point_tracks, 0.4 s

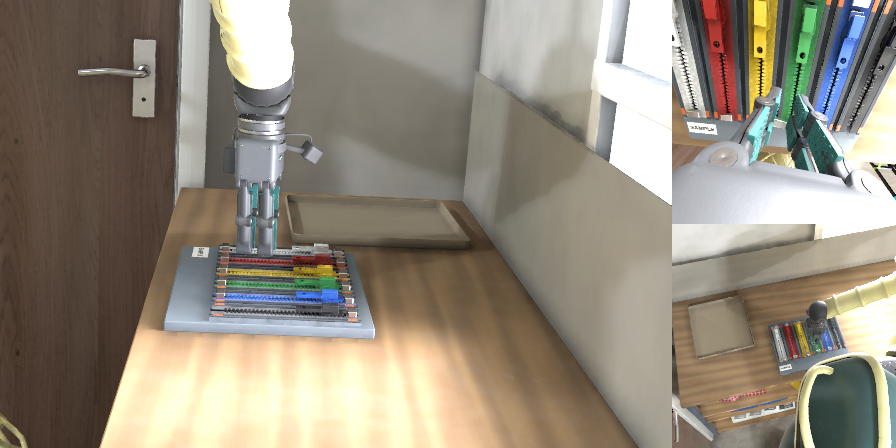R -110 21 1566, -6 96 26, -11 26 -96, 19. Base. Camera 509, 6 -96 -26
0: (259.2, 153.8, 1.534)
1: (258.4, 234.1, 1.584)
2: (253.5, 241.7, 1.547)
base: (0.000, 0.000, 0.000)

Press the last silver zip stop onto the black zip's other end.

0: (242.5, 179.0, 1.430)
1: (238.8, 266.4, 1.471)
2: (238.3, 271.1, 1.451)
